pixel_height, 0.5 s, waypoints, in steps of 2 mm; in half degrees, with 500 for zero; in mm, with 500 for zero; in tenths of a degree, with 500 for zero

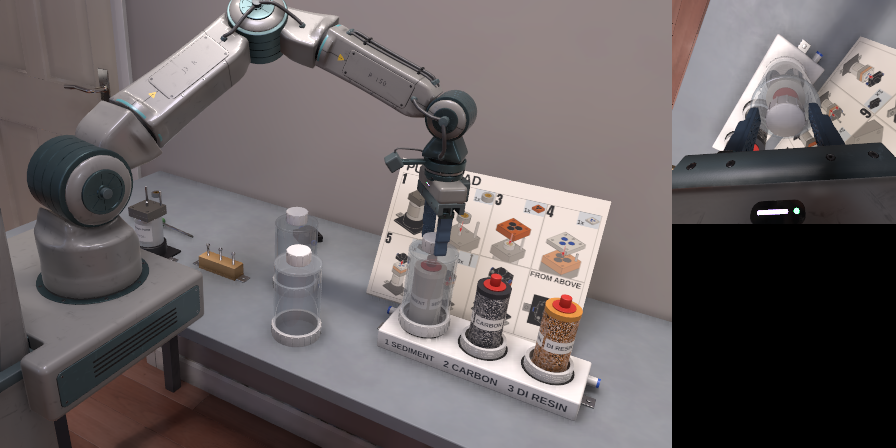R 199 477 935, 1 100 0, -18 1 98, 56. Base. Camera 1497, 2 44 90, 100 -6 0

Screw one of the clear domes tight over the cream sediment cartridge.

R433238511500374501500 B500500500
